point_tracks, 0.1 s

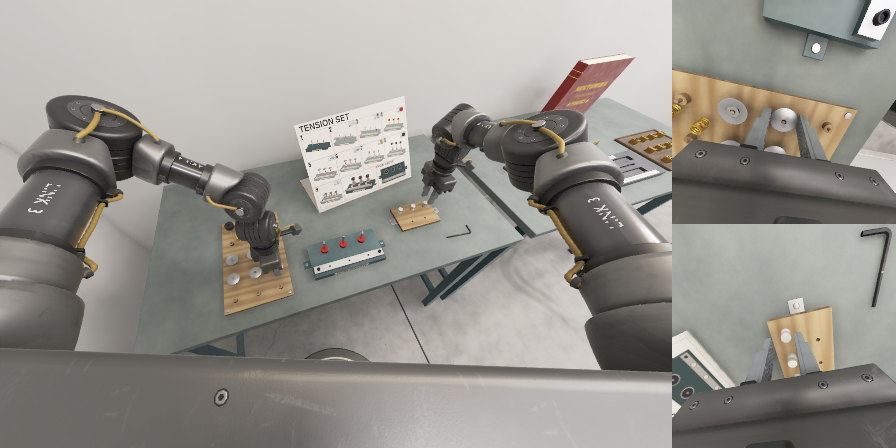R 327 -96 795, 0 59 81, 30 77 -56, 29. L -179 126 677, 0 58 81, 30 77 -56, 36. Base. Camera 645, 0 -59 -81
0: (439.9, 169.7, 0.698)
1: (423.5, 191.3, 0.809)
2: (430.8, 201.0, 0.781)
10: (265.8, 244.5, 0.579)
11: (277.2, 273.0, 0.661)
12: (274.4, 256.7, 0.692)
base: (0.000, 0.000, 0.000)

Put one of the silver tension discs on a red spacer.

10: (265.8, 244.2, 0.578)
11: (276.4, 267.3, 0.670)
12: (275.4, 261.5, 0.681)
